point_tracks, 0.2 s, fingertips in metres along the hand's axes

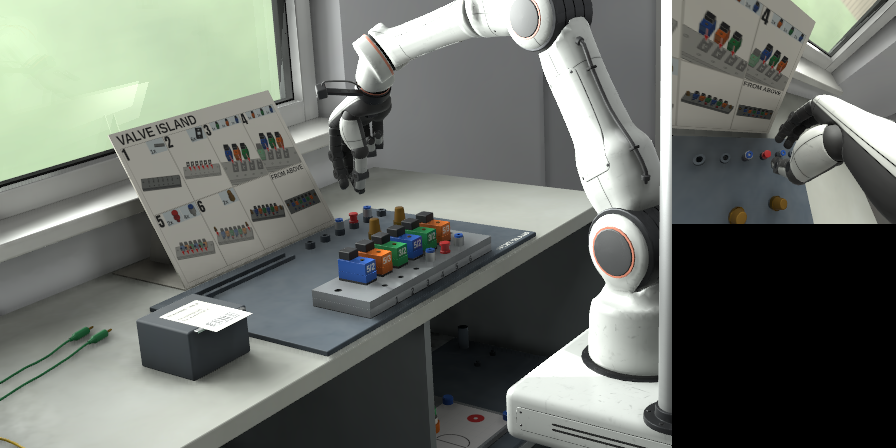R 35 -83 2152, 9 96 28, -35 -24 91, 27, tips 21 42 176, 34 91 178, 9 91 178, -14 57 94, -31 55 84. Base. Camera 656, -8 -95 -29
0: (348.0, 118.4, 2.118)
1: (357.7, 182.2, 2.130)
2: (348.8, 177.3, 2.173)
3 thumb: (0.021, 0.042, 0.176)
4 index: (0.034, 0.091, 0.178)
5 middle: (0.009, 0.091, 0.178)
6 ring: (-0.014, 0.057, 0.094)
7 little: (-0.031, 0.055, 0.084)
base: (0.000, 0.000, 0.000)

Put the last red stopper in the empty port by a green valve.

0: (347.9, 123.3, 2.126)
1: (357.0, 186.9, 2.140)
2: (347.5, 181.5, 2.183)
7 little: (-0.030, 0.055, 0.084)
